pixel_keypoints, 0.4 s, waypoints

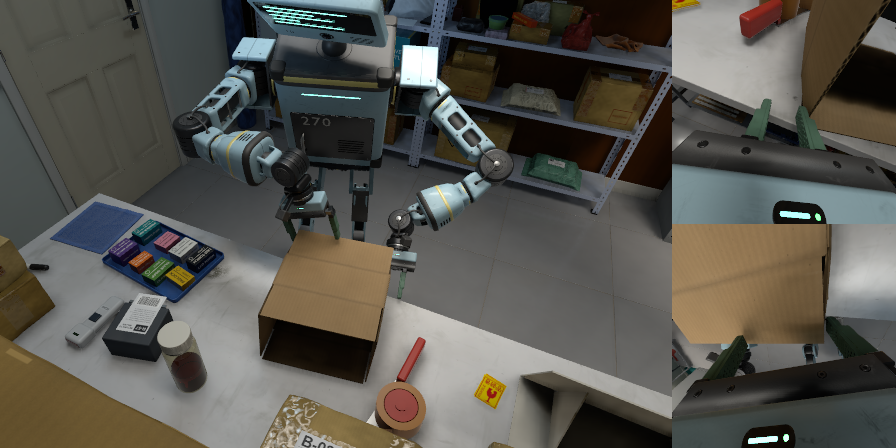R -55 28 1120, 24 76 60, -95 5 32, 110. L 156 194 1212, -18 93 -31, -98 -14 14, 36. Base. Camera 1729, 2 -74 -67

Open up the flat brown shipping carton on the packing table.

R490476505525528504479531504 L560541501542599502565604500 B500500500
